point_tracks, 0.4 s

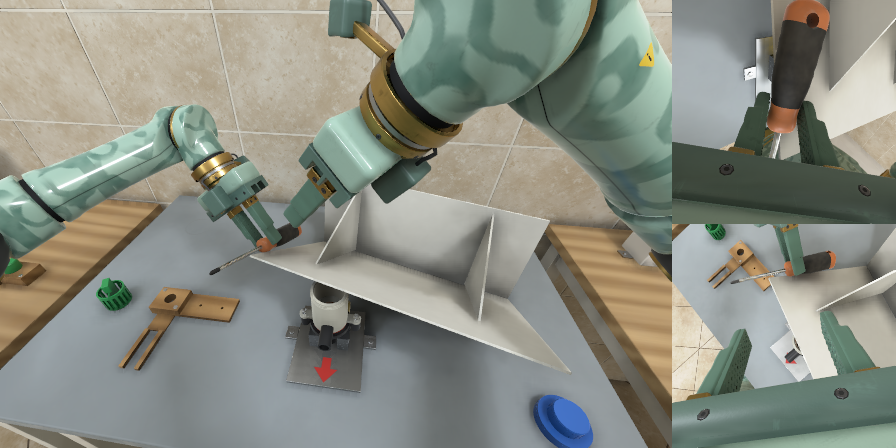R -16 -28 302, -49 38 79, 61 -49 62, 65. L -119 27 488, 54 81 21, 76 -36 -55, 27. Base. Head 8 39. Camera 488, 0 -78 -63
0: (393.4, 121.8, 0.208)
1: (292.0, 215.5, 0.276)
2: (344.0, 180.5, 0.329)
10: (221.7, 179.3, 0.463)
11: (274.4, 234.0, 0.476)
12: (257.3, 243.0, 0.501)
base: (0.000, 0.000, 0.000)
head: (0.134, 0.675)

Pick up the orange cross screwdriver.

0: (393.5, 121.7, 0.208)
1: (291.9, 215.5, 0.276)
2: (344.0, 180.5, 0.328)
10: (215.7, 182.1, 0.450)
11: (268.8, 237.6, 0.462)
12: (265.9, 239.3, 0.479)
